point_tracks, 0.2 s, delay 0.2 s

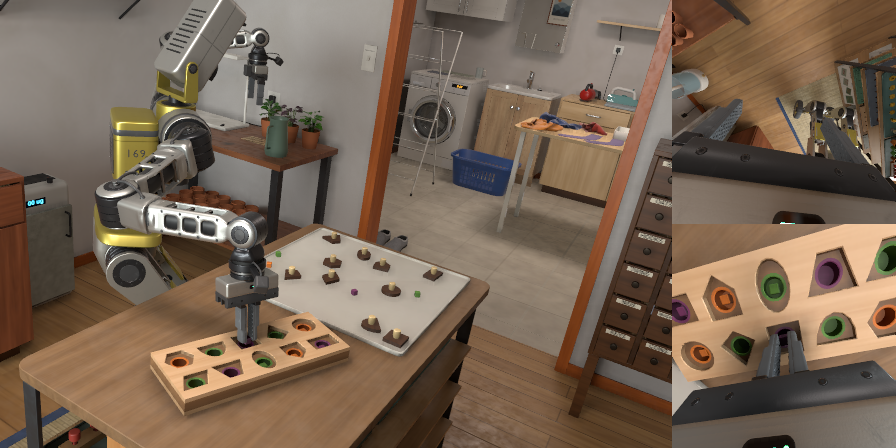R -171 213 1157, -4 97 26, -79 13 -60, 12. L -288 -447 2130, -13 92 36, 37 39 -84, 110. Base. Camera 690, 13 -92 -36
0: (246.5, 274.7, 1.126)
1: (253.5, 331.4, 1.167)
2: (239.0, 335.3, 1.148)
10: (256.8, 62.8, 2.086)
11: (258.9, 101.1, 2.075)
12: (249.5, 93.5, 2.185)
base: (0.000, 0.000, 0.000)

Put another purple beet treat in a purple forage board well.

0: (246.0, 278.3, 1.129)
1: (250.4, 335.5, 1.166)
2: (241.3, 338.0, 1.154)
10: (256.8, 62.8, 2.086)
11: (258.9, 101.2, 2.075)
12: (249.5, 93.5, 2.185)
